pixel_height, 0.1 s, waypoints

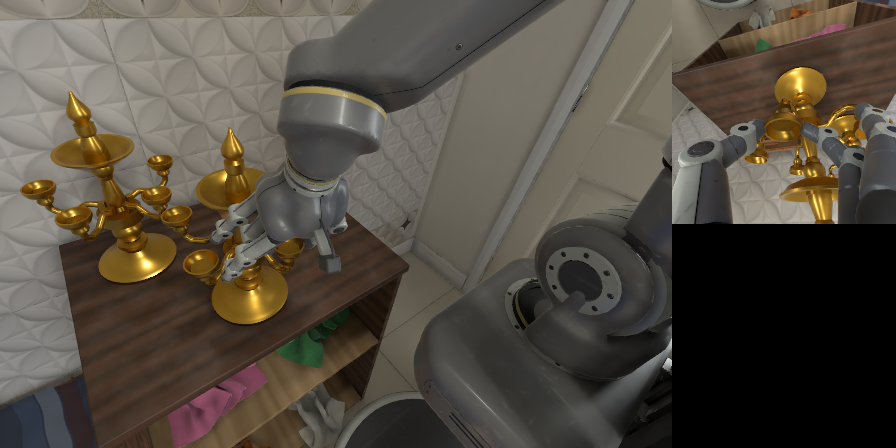R -44 350 374, -18 91 36, -93 -4 -37, 43, tips 0 -35 175, 30 95 176, 0 31 177, -30 101 174. Base. Camera 571, 5 63 77, 100 -8 0

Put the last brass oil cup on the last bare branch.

R288243218499501500486t500514496i500500500m500479494r500500500 B501500500
